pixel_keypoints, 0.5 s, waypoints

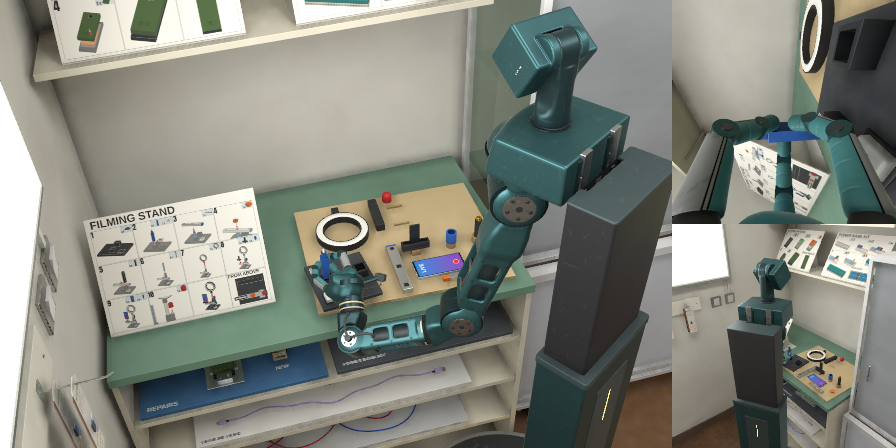R -19 98 1882, -38 -49 79, -36 86 36, 18, tips 0 -15 150, 13 7 150, -19 11 152. Base. Camera 1375, -7 -77 -64

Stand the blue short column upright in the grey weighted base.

R513592502494550504491562501t500508496i488493493m518490491 B500500500
